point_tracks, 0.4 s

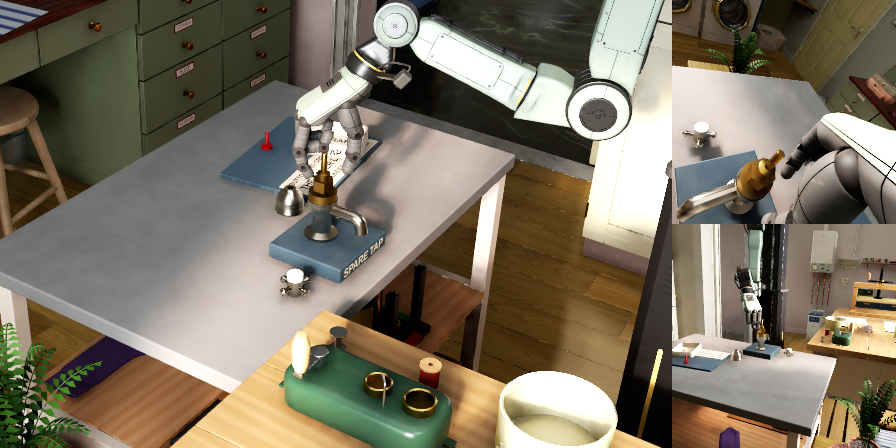R -13 -95 1850, 4 88 48, -99 11 -11, 28, tips 19 24 149, 20 89 150, 8 53 89, -13 49 80. Base. Camera 1029, 5 -85 -52
0: (323.8, 98.0, 1.793)
1: (341.2, 164.3, 1.853)
2: (312.6, 167.2, 1.848)
3: (0.019, 0.024, 0.149)
4: (0.020, 0.089, 0.150)
5: (0.008, 0.053, 0.089)
6: (-0.013, 0.049, 0.080)
base: (0.000, 0.000, 0.000)

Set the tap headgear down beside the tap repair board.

0: (328.3, 102.5, 1.785)
1: (339.1, 171.9, 1.839)
2: (312.4, 169.4, 1.844)
3: (0.019, 0.026, 0.149)
4: (0.019, 0.087, 0.150)
5: (0.008, 0.053, 0.090)
